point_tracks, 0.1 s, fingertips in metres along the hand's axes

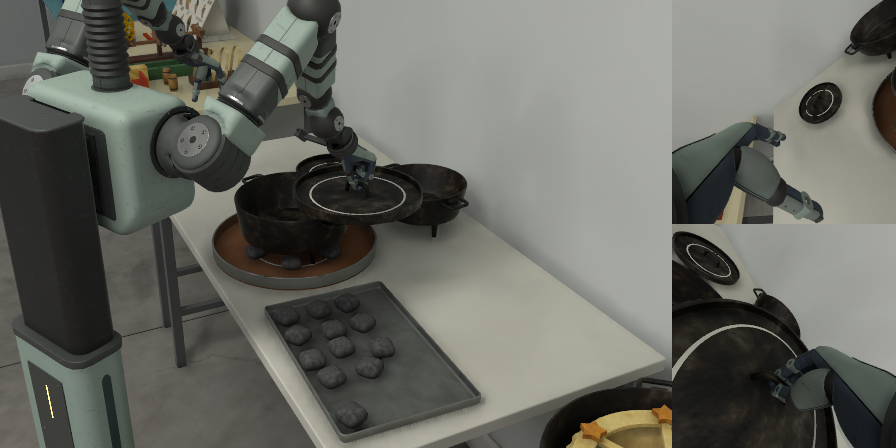R 45 -82 1717, 0 88 47, 75 -31 59, 0, tips 12 38 103, 20 43 105, 5 42 104, -8 36 47. L -314 -326 1975, 0 88 47, -62 37 -69, 81, tips 12 10 103, 20 -88 105, 5 -90 106, -9 -34 55. Base. Camera 1675, 0 -89 -46
0: (356.5, 133.3, 1.660)
1: (352.4, 186.5, 1.711)
2: (359.1, 183.9, 1.723)
3 thumb: (0.012, 0.038, 0.103)
4 index: (0.020, 0.043, 0.105)
5 middle: (0.005, 0.042, 0.104)
6 ring: (-0.008, 0.036, 0.047)
10: (205.4, 44.4, 1.918)
11: (193.9, 97.2, 1.940)
12: (223.4, 87.0, 2.010)
13 thumb: (0.012, 0.010, 0.103)
14 index: (0.020, -0.088, 0.105)
15 middle: (0.005, -0.090, 0.106)
16 ring: (-0.009, -0.034, 0.055)
base: (0.000, 0.000, 0.000)

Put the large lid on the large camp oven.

0: (354.4, 129.5, 1.659)
1: (350.7, 182.9, 1.710)
2: (357.5, 180.2, 1.721)
3 thumb: (0.019, 0.072, 0.078)
4 index: (0.014, 0.023, 0.093)
5 middle: (0.003, 0.027, 0.093)
10: (203.7, 44.6, 1.921)
11: (192.5, 97.3, 1.943)
12: (222.0, 87.1, 2.012)
14 index: (0.021, -0.089, 0.105)
15 middle: (0.005, -0.089, 0.105)
base: (0.002, 0.033, -0.024)
